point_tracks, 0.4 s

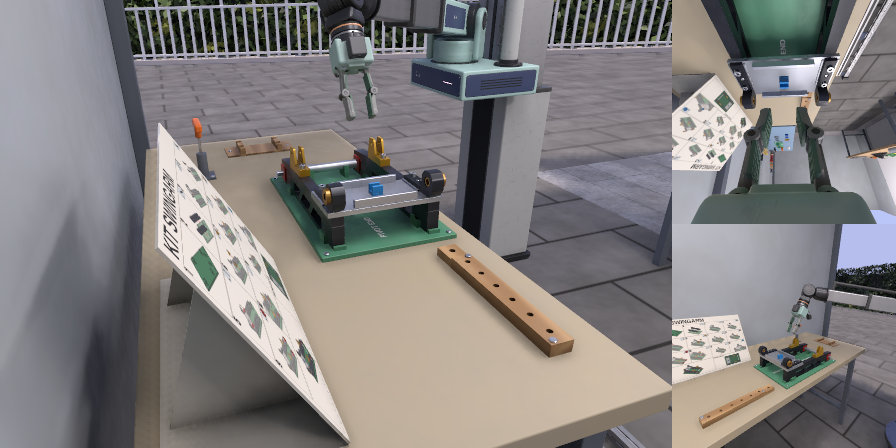R 48 -217 957, 18 98 -6, 95 -16 27, 32. Base. Camera 1237, -3 -90 -43
0: (348.9, 49.4, 0.965)
1: (347.4, 110.8, 0.950)
2: (372.9, 108.3, 0.964)
base: (0.000, 0.000, 0.000)

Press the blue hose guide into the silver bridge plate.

done
